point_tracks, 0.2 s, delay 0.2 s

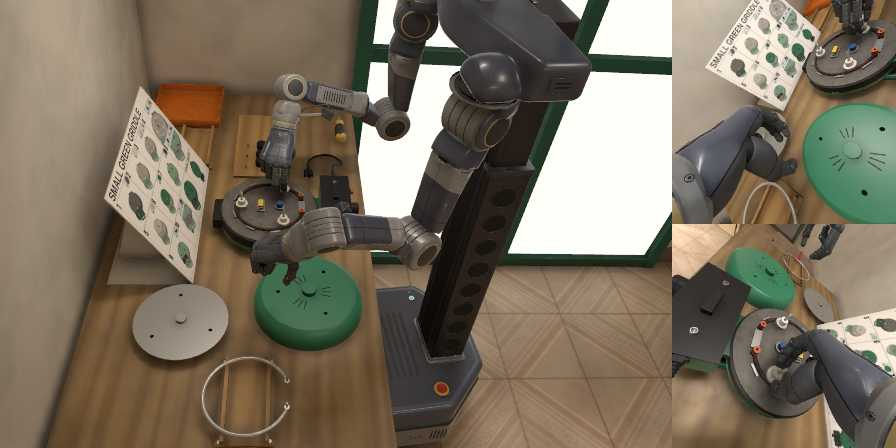R -134 -107 1538, -8 72 69, -20 67 -71, 28, tips 15 25 124, 24 68 125, 6 69 126, -10 40 66, -22 39 60. L -120 101 1226, -8 72 69, 82 45 -37, 35, tips 15 -22 124, 24 -72 125, 6 -71 125, -10 -40 66, -21 -39 59. Base. Camera 1092, 8 -72 -69
0: (283.1, 143.2, 1.455)
1: (284.8, 175.4, 1.555)
2: (279.9, 187.1, 1.521)
3: (0.015, 0.025, 0.124)
4: (0.024, 0.068, 0.125)
5: (0.006, 0.069, 0.126)
6: (-0.010, 0.040, 0.066)
7: (-0.022, 0.039, 0.060)
10: (276.7, 230.8, 1.143)
11: (286.5, 279.0, 1.216)
12: (265.5, 266.2, 1.236)
13: (0.015, -0.022, 0.124)
14: (0.024, -0.072, 0.125)
15: (0.006, -0.071, 0.125)
16: (-0.010, -0.040, 0.066)
17: (-0.021, -0.039, 0.059)
base: (0.000, 0.000, 0.000)

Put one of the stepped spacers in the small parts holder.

0: (283.2, 145.6, 1.460)
1: (284.7, 177.7, 1.560)
2: (280.0, 189.0, 1.527)
3: (0.015, 0.027, 0.124)
4: (0.024, 0.067, 0.125)
5: (0.006, 0.066, 0.126)
7: (-0.021, 0.039, 0.060)
10: (276.7, 230.8, 1.143)
11: (286.4, 279.1, 1.216)
12: (265.5, 266.2, 1.236)
13: (0.015, -0.021, 0.124)
